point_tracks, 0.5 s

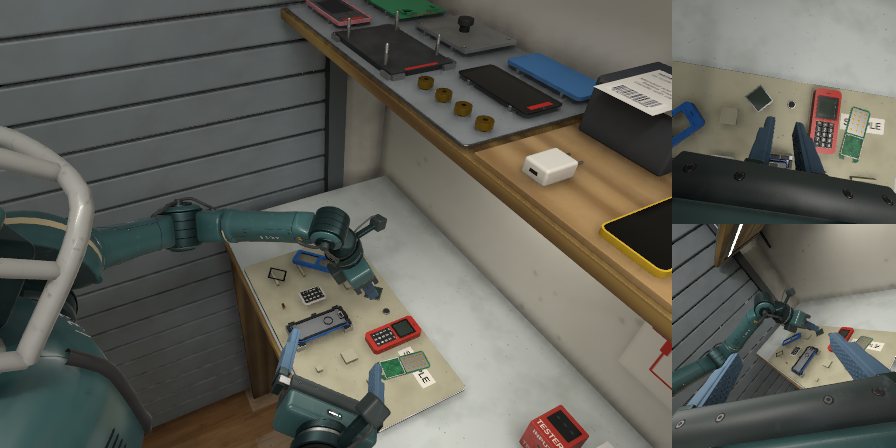R -2 177 643, 10 -49 86, 89 42 14, 110. L 66 129 990, 37 59 72, 38 61 -69, 23. Base. Camera 832, 2 -76 -65
0: (323.0, 435.9, 0.540)
1: (289.0, 337.6, 0.634)
2: (377.0, 375.4, 0.653)
10: (346.8, 254.8, 0.903)
11: (372.1, 294.1, 0.975)
12: (362.9, 279.2, 1.005)
base: (0.000, 0.000, 0.000)

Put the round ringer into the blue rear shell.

0: (323.0, 435.9, 0.540)
1: (289.0, 337.7, 0.634)
2: (377.0, 375.3, 0.653)
10: (368.7, 270.5, 0.940)
11: (392.2, 307.9, 1.010)
12: (383.4, 292.8, 1.041)
